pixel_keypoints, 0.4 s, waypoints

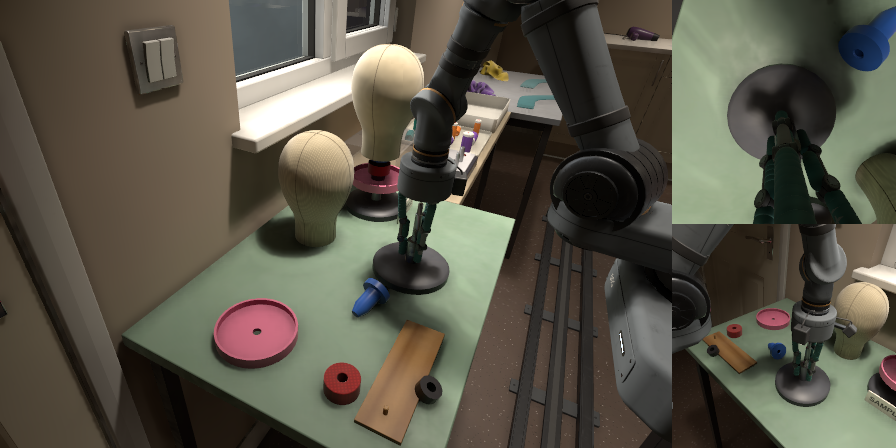R 159 53 850, -4 84 54, -69 37 -62, 27. Camera 546, 4 -84 -54

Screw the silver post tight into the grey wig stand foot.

R585461500580526509571549489
